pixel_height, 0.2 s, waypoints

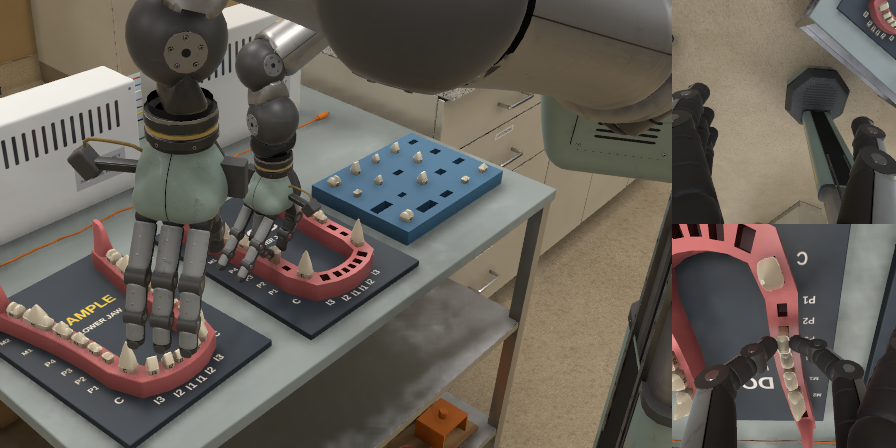R -58 806 1185, 2 100 4, -64 4 -76, 10, tips 0 -15 145, 23 99 133, 0 12 147, -23 96 135. L -108 480 641, 0 100 0, 18 0 98, 126, tips 0 76 145, 23 -74 147, 0 -74 147, -23 -74 147. Base. Camera 882, 3 54 84, 100 -5 0

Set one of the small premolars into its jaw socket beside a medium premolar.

R274248071500500500490t500502499i500500500m500497499r500503498 L189282402500500500500 B500500500
